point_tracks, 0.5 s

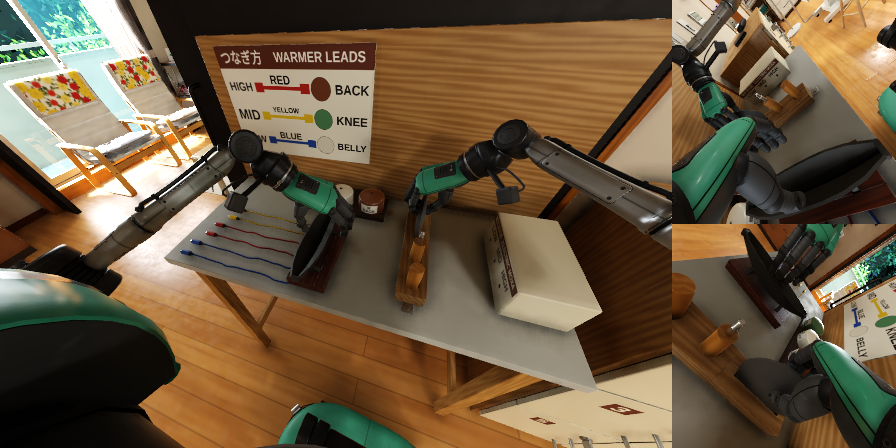R 213 -35 548, 8 54 84, -98 -12 17, 11, tips 16 35 124, 21 62 126, 5 60 126, -12 56 122, -28 58 109. L -26 12 487, 11 61 78, -98 -8 20, 71, tips 15 -4 124, 21 -89 125, 4 -90 125, -12 -90 122, -28 -92 108. Base. Camera 465, -5 -71 -71
0: (437.0, 173.3, 0.447)
1: (428.7, 209.5, 0.545)
2: (415.3, 208.1, 0.550)
3: (0.016, 0.035, 0.124)
4: (0.021, 0.062, 0.126)
5: (0.005, 0.060, 0.126)
6: (-0.012, 0.056, 0.122)
7: (-0.028, 0.058, 0.109)
10: (312.6, 188.1, 0.393)
11: (303.3, 226.7, 0.496)
12: (343.6, 230.4, 0.478)
13: (0.015, -0.004, 0.124)
14: (0.021, -0.089, 0.125)
15: (0.004, -0.090, 0.125)
16: (-0.012, -0.090, 0.122)
17: (-0.028, -0.092, 0.108)
base: (0.000, 0.000, 0.000)

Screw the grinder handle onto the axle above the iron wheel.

0: (437.2, 173.1, 0.446)
1: (426.3, 209.2, 0.546)
2: (417.8, 208.3, 0.549)
3: (0.018, 0.070, 0.106)
4: (0.020, 0.039, 0.116)
5: (0.005, 0.048, 0.120)
6: (-0.012, 0.050, 0.119)
10: (366.2, 194.0, 0.357)
11: (348.8, 243.4, 0.443)
12: (378.7, 234.4, 0.452)
13: (0.015, -0.016, 0.124)
14: (0.021, -0.076, 0.125)
15: (0.004, -0.076, 0.125)
16: (-0.012, -0.076, 0.122)
17: (-0.027, -0.078, 0.109)
